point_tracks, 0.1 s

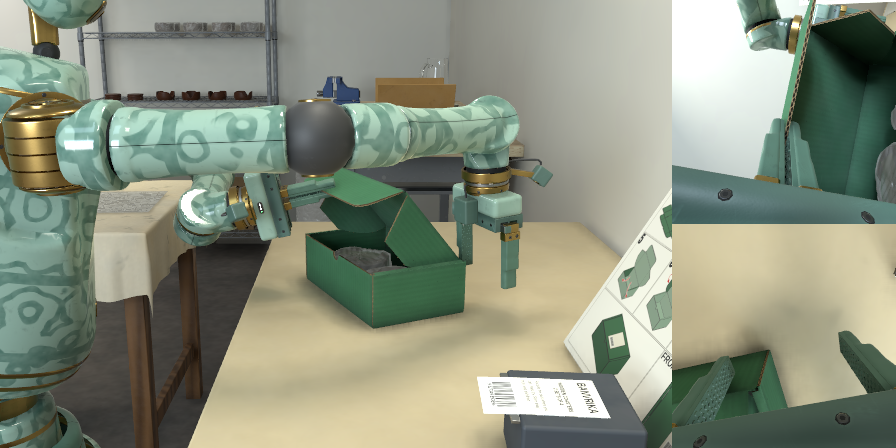R 222 65 1114, 6 95 29, 40 25 -88, 100. L -12 -56 1174, 97 -21 -8, 23 91 33, 2. Base. Camera 418, 0 -97 -25
0: (485.2, 188.5, 1.079)
1: (463.1, 255.3, 1.167)
2: (509.5, 279.7, 1.061)
10: (253.1, 203.8, 1.184)
11: (329.0, 193.7, 1.178)
12: (325.6, 180.5, 1.170)
base: (0.000, 0.000, 0.000)

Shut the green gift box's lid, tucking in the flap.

0: (463.0, 182.9, 1.129)
1: (443.9, 247.6, 1.217)
2: (486.5, 269.8, 1.111)
10: (258.8, 220.9, 1.195)
11: (333.4, 205.5, 1.186)
12: (326.0, 187.0, 1.173)
base: (0.000, 0.000, 0.001)
